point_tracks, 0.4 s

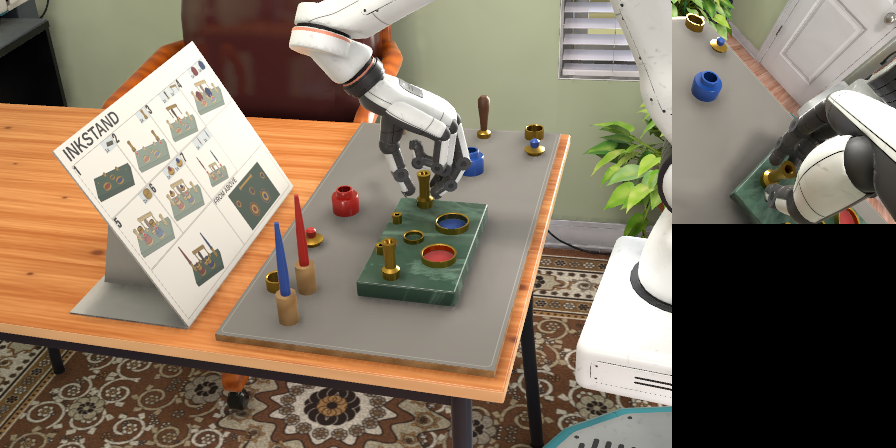R 134 -63 1483, 7 87 49, 100 -6 -4, 22, tips 21 45 177, 34 89 178, 9 88 178, -14 57 88, -31 57 81. Camera 1513, -8 -86 -50
0: (419.4, 110.3, 1.424)
1: (408.0, 183.1, 1.484)
2: (435.1, 181.5, 1.482)
3: (0.021, 0.045, 0.177)
4: (0.034, 0.089, 0.178)
5: (0.009, 0.088, 0.178)
6: (-0.014, 0.057, 0.088)
7: (-0.031, 0.057, 0.081)

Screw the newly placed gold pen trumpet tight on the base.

0: (419.1, 110.3, 1.423)
1: (414.3, 187.4, 1.469)
2: (430.0, 176.6, 1.496)
5: (0.009, 0.087, 0.177)
6: (-0.014, 0.057, 0.092)
7: (-0.031, 0.056, 0.084)
